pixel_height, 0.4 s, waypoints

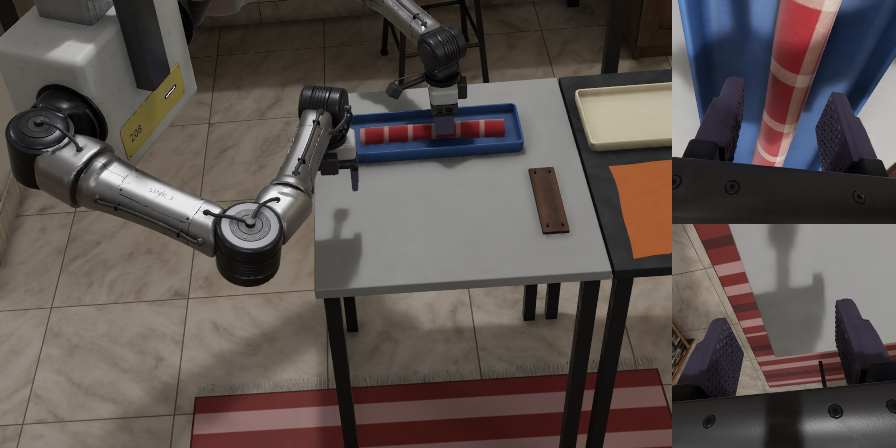R -110 1239 1373, 0 100 0, 100 0 1, 70. L 110 1307 1619, 0 100 0, -1 0 100, 56. Base. Camera 1359, -6 70 71, 100 8 0

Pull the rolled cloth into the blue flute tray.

R332180121 L441085135500500500513 B500500500
